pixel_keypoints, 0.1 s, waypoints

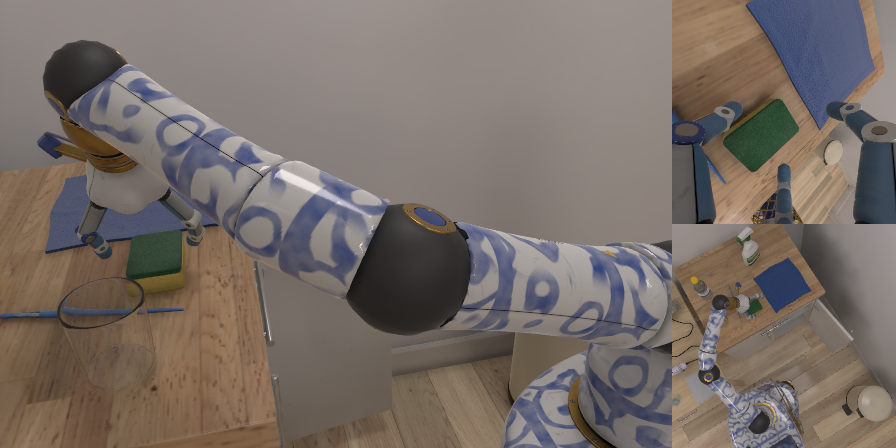R -233 -3 777, -6 48 87, 75 -55 35, 105, tips 0 -60 147, 52 30 146, -52 30 147. Camera 1326, -5 -86 -50

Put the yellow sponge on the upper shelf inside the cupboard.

R296443525273561522358478521t500500500i500500501m500500500
